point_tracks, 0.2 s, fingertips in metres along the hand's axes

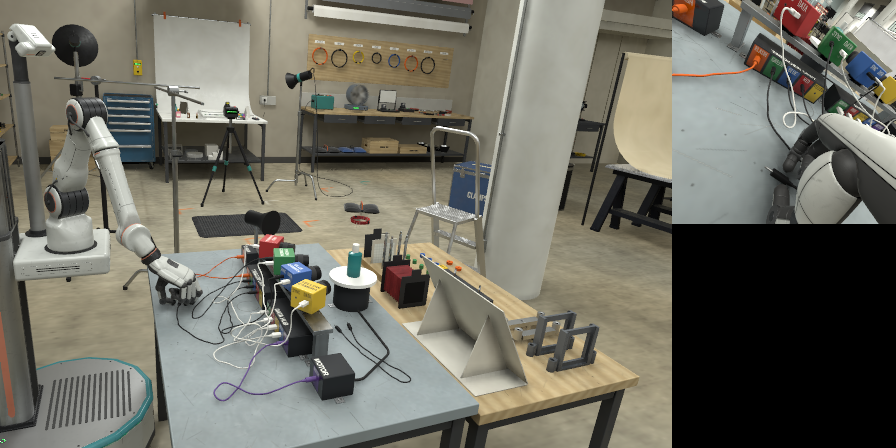R -533 280 1712, -8 95 31, 99 4 12, 10, tips 24 44 154, 25 89 156, 9 61 105, -14 57 94, -30 56 84. Base. Camera 836, 8 -95 -31
0: (177.7, 272.9, 1.675)
1: (173.9, 305.2, 1.711)
2: (182.9, 305.4, 1.714)
3 thumb: (0.024, 0.044, 0.154)
4 index: (0.025, 0.089, 0.156)
5 middle: (0.009, 0.061, 0.105)
6 ring: (-0.014, 0.057, 0.094)
7 little: (-0.030, 0.056, 0.084)
base: (0.000, 0.000, 0.000)

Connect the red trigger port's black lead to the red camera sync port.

0: (177.6, 273.2, 1.676)
1: (174.5, 305.4, 1.711)
2: (181.9, 305.6, 1.714)
3 thumb: (0.024, 0.048, 0.155)
4 index: (0.025, 0.085, 0.157)
5 middle: (0.008, 0.062, 0.105)
6 ring: (-0.014, 0.057, 0.093)
7 little: (-0.030, 0.055, 0.084)
